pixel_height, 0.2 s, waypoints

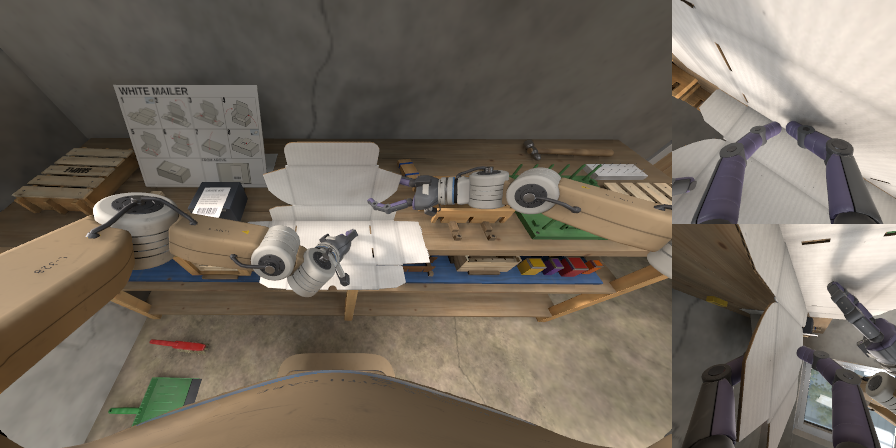R 99 401 406, -87 38 33, -31 11 -95, 29, tips 0 -22 146, 0 23 147. L 22 512 355, 29 60 75, -83 54 -11, 4, tips 0 10 145, 0 -11 147. Base. Head 0 52. Camera 533, 0 79 61, 100 0 0

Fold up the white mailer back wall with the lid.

R376201127515493490497t500503499i500500500 L343236015499500501519t500519505i500500500 B500500500
